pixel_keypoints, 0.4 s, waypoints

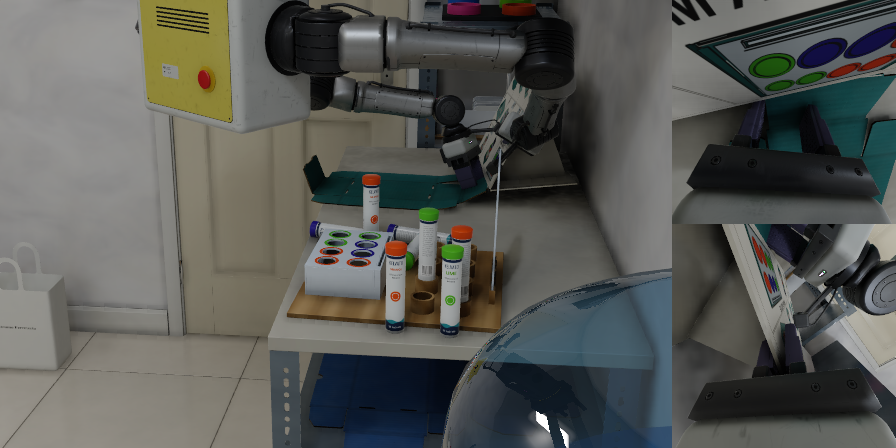R 395 -193 2082, -8 2 100, -85 -52 -6, 8. L 321 -104 2198, 34 93 13, -45 29 -85, 45. Base. Camera 1528, 0 -94 -34

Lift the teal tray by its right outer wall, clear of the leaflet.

R688360501675369500667361500 L619367499631444501638434498 B500500500
